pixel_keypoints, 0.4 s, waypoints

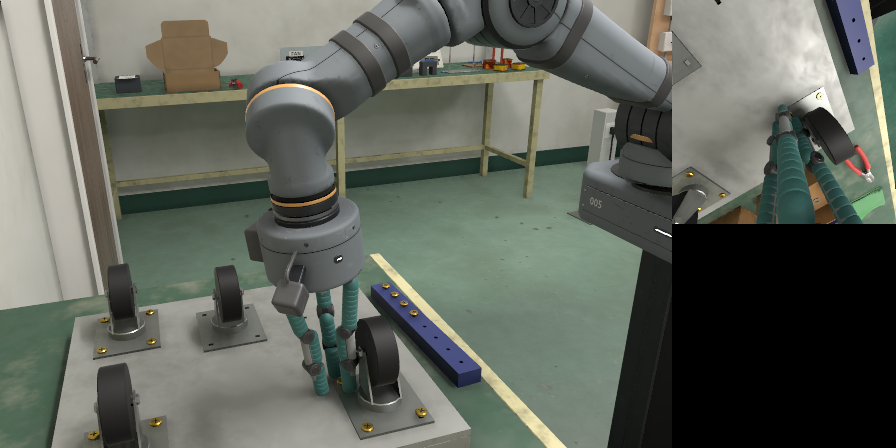R -2 168 650, 13 90 42, 85 -32 43, 20. Base. Camera 1215, -2 -93 -36

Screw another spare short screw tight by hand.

R483589499491734505505721493 B500499500
